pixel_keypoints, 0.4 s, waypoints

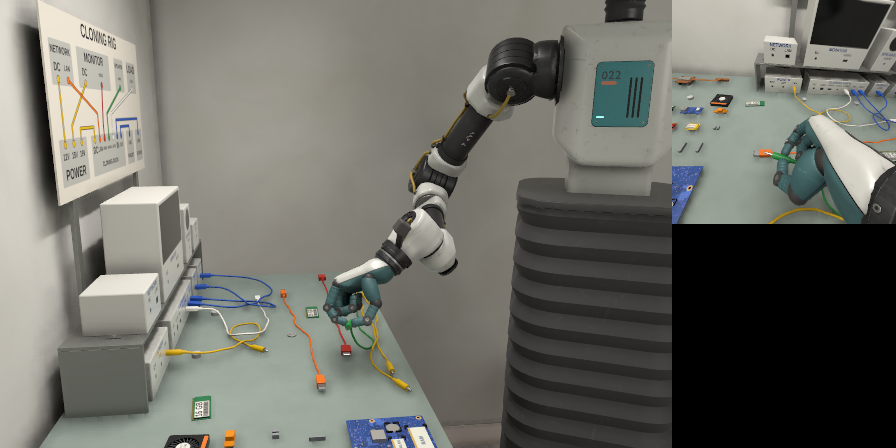R 20 186 953, -14 94 -30, -97 -7 23, 0, tips 18 35 106, 19 54 108, 6 45 62, -10 43 55, -22 42 51. Base. Camera 470, 0 -98 -21

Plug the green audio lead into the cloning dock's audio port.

R517559503514656503503654503t500504498i501495497m500499501r500500500l501500500 B486437481
